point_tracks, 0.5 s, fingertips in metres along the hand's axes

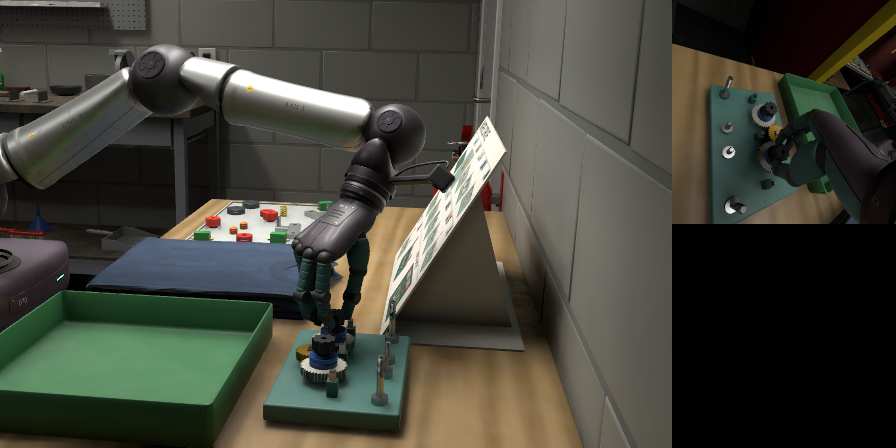R -1 108 985, -2 97 24, -72 15 -68, 22, tips 15 28 124, 24 65 126, 5 66 125, -10 43 56, -22 42 51. Base. Camera 412, 2 -97 -24
0: (336.1, 215.8, 0.957)
1: (346.6, 308.1, 1.000)
2: (321.4, 316.0, 0.971)
3 thumb: (0.015, 0.028, 0.124)
4 index: (0.024, 0.065, 0.126)
5 middle: (0.005, 0.066, 0.125)
6 ring: (-0.010, 0.043, 0.056)
7 little: (-0.022, 0.042, 0.051)
base: (0.000, 0.000, 0.000)

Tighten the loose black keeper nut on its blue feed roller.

0: (335.0, 214.8, 0.958)
1: (325.8, 304.1, 1.010)
2: (340.5, 318.5, 0.961)
3 thumb: (0.015, 0.023, 0.124)
4 index: (0.023, 0.071, 0.126)
5 middle: (0.006, 0.071, 0.125)
6 ring: (-0.010, 0.041, 0.062)
7 little: (-0.021, 0.040, 0.055)
